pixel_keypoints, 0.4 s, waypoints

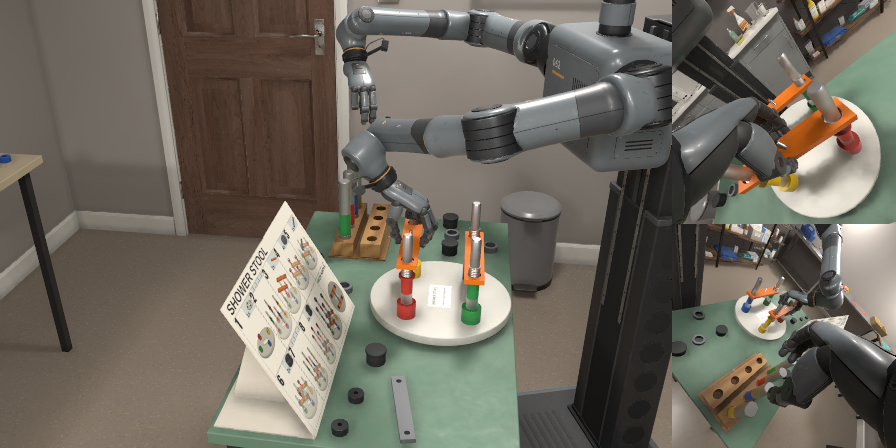R 77 -286 1818, 2 89 46, 15 45 -88, 51, tips 16 13 123, 27 80 125, 6 81 125, -13 40 67. L 165 33 1542, 5 88 47, -98 -5 19, 36, tips 16 -21 123, 26 -74 124, 6 -74 124, -14 -43 56. Base. Camera 916, -3 -89 -46

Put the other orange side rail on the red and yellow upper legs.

R528268500526328502531342498t500499500i500500500m500499500r500500499 L573464507563535506581536508t502476493i499514497m500513496r500500500 B500500500
